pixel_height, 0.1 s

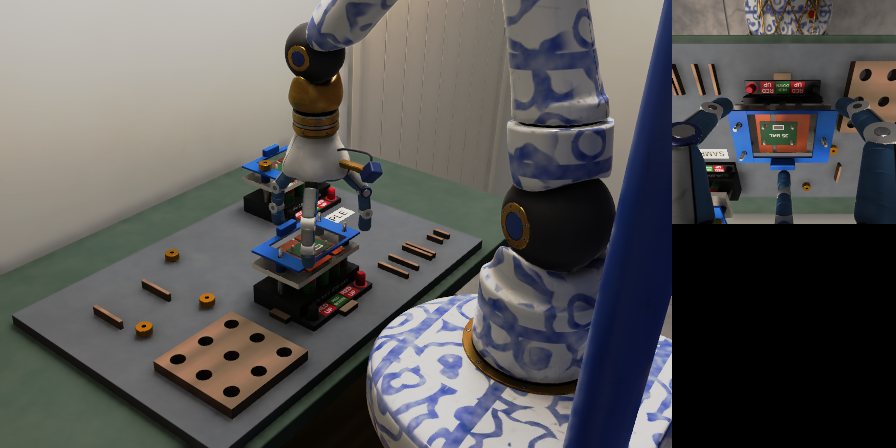R -18 501 885, 1 100 -1, -93 1 -38, 126, tips 0 -71 146, 62 36 147, -61 36 147. Base. Camera 630, 1 48 88, 100 -2 0

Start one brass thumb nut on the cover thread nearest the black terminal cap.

R316223142500500500500t500500500i500500500m500500500 B500500500
